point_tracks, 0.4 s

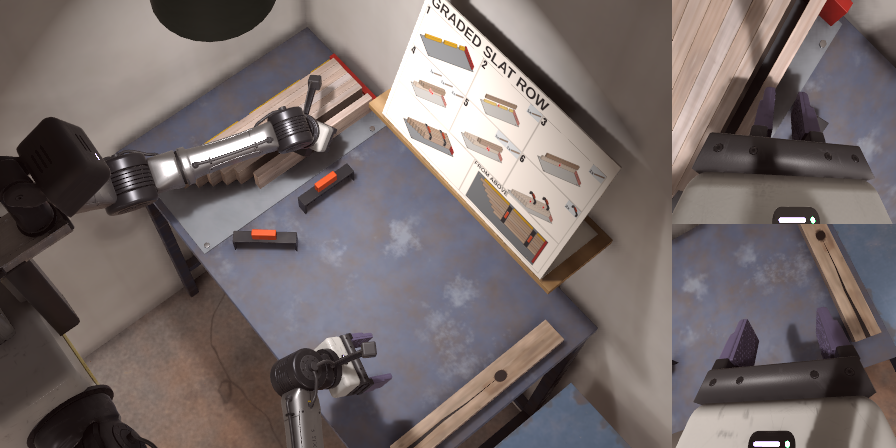R 64 247 1708, 74 -3 67, 40 82 -40, 72. L -30 -191 1977, 33 -6 94, 87 40 -28, 23. Camera 1800, -3 -42 -91
0: (320.8, 368.7, 1.628)
1: (360.1, 337.4, 1.727)
2: (381.3, 382.4, 1.690)
10: (299.4, 130.1, 1.864)
11: (329.5, 135.9, 1.971)
12: (311.6, 128.1, 1.983)

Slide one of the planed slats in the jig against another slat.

0: (321.0, 368.6, 1.628)
1: (360.2, 337.2, 1.727)
2: (381.4, 382.3, 1.690)
10: (313.0, 128.3, 1.853)
11: (334.1, 139.0, 1.967)
12: (314.2, 134.8, 1.974)
